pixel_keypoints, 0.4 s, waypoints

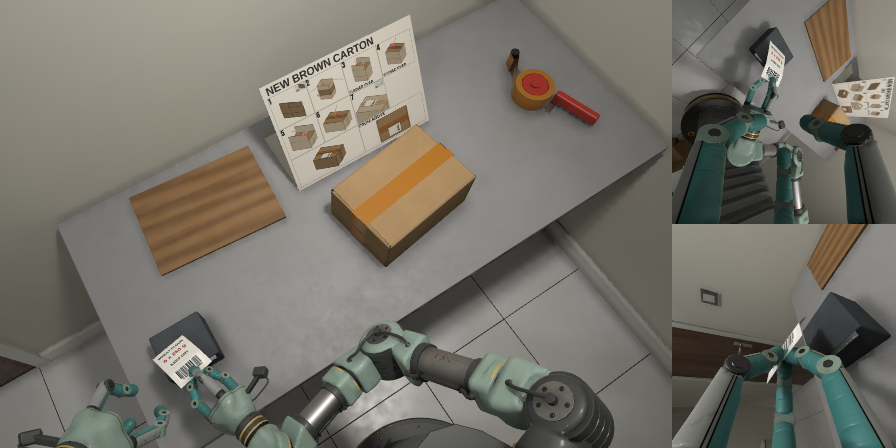R -276 296 1051, -74 -49 45, 4 64 77, 0, tips 0 -8 147, 6 4 146, -6 4 146. L -295 279 796, 16 -9 98, -42 -91 -1, 44, tips 0 29 147, 26 -15 147, -26 -15 147. Base. Camera 1252, 0 -40 -92

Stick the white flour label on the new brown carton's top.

R427728518369711491372718491t500509496i491494494m510494494 L276832536311763535326809529t500497499i495503499m504502499 B500500500
